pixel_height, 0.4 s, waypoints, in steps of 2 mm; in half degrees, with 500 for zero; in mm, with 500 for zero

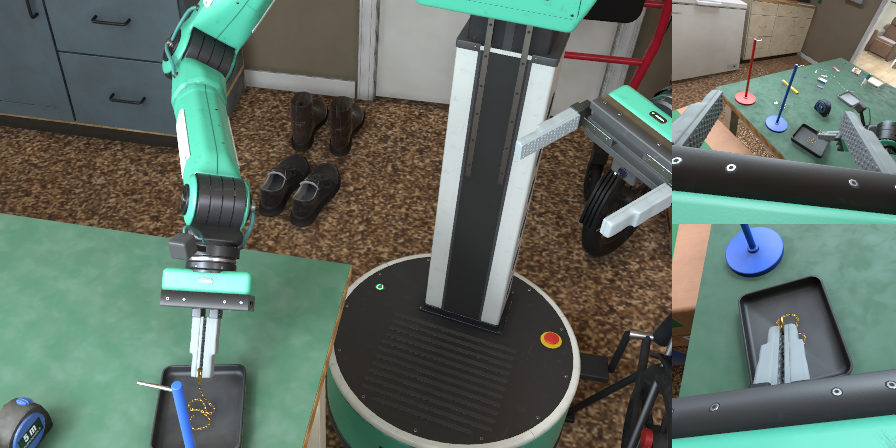R -163 770 586, -6 65 -76, -100 0 8, 3. L 224 455 566, -85 16 -50, -52 -9 85, 110. Camera 1631, 0 67 74, 100 0 0

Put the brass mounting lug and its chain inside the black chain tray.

R207377412499501500502 L568182588
